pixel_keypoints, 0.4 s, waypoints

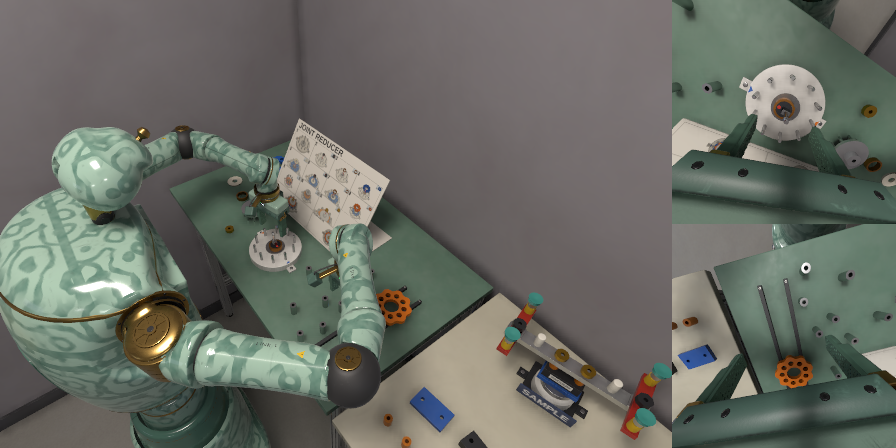R 32 186 998, 0 71 71, -59 -57 57, 110. L -187 6 1244, 0 70 71, -79 -44 43, 72. Base. Camera 1002, 0 -71 -71

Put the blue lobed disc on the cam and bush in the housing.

R513568500 L431456500425492500447512500 B520506500
